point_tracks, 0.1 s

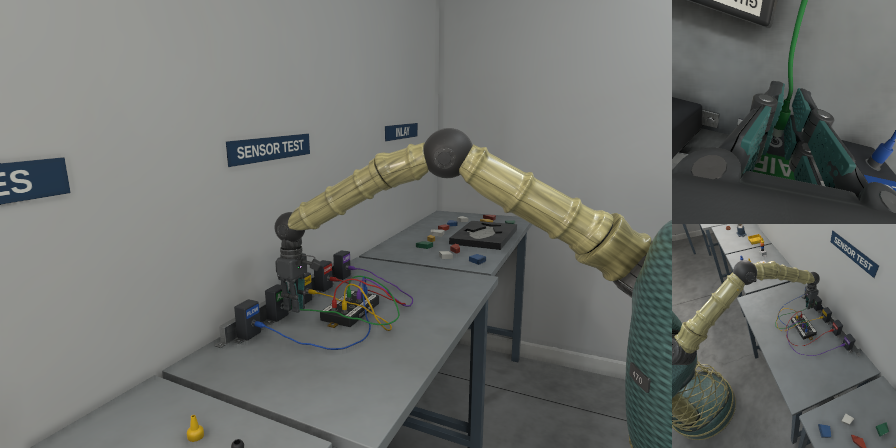R -123 234 1356, 3 97 23, -51 21 -83, 13. Base. Camera 590, -4 -97 -23
0: (291.0, 263.9, 1.328)
1: (296.3, 300.9, 1.370)
2: (289.8, 304.8, 1.342)
base: (0.000, 0.000, 0.000)

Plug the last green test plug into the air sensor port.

0: (289.1, 263.7, 1.332)
1: (293.1, 301.4, 1.368)
2: (289.1, 303.8, 1.351)
